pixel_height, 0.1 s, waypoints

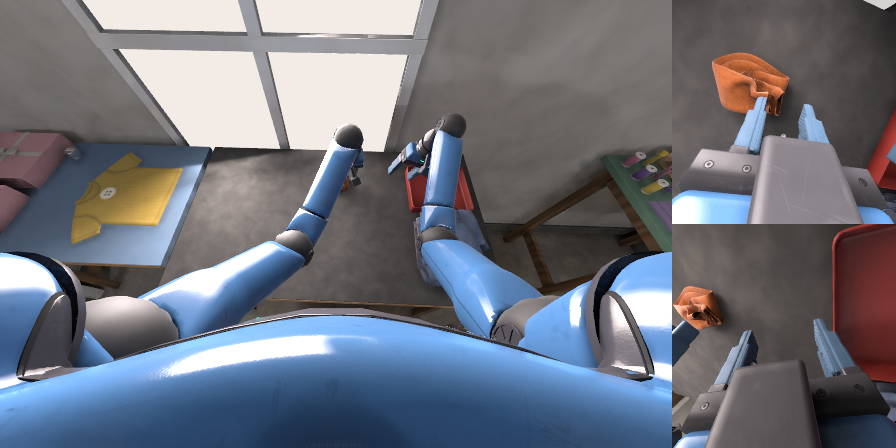R 232 620 536, -34 93 11, 94 34 -3, 70. L 41 622 550, 4 94 35, 100 -7 6, 41. Base. Head 0 62. Camera 722, 0 88 47, 100 0 0

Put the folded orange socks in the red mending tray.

R400172102 L337168105501498503502 B500500500 E498499
